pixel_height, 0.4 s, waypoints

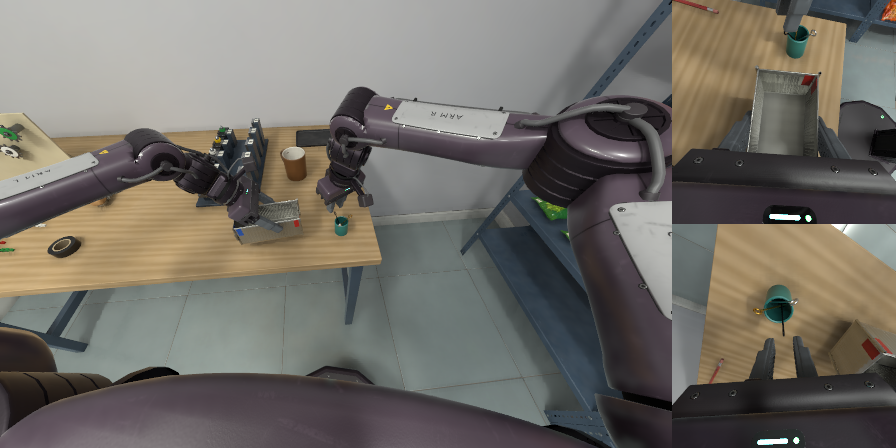R -2 450 429, -15 97 19, -80 0 -59, 22. L -158 454 390, 61 79 12, 21 -1 -98, 70. Base. Head 7 51. Camera 541, 0 78 63, 100 0 0

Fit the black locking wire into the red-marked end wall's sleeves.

R334205092500500500500 L270197157500500500490 B500500500
